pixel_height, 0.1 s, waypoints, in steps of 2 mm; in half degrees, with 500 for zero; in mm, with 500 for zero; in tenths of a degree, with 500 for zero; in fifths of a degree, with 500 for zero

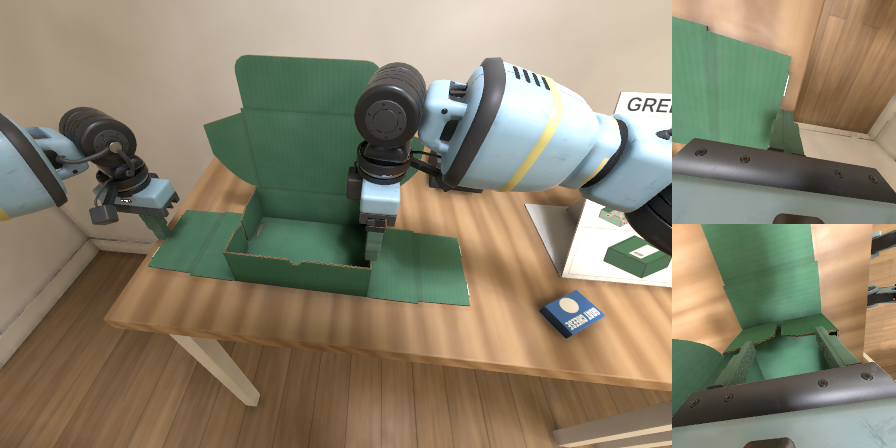R 61 351 309, 0 100 0, -13 0 -99, 84. L -342 427 371, -1 100 0, -99 -1 14, 0. Base. Head 1 47. Camera 1301, 0 74 68, 100 0 0

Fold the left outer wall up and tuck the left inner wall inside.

R371235468499500500501 L162224447500500499500 B500499500 E504502
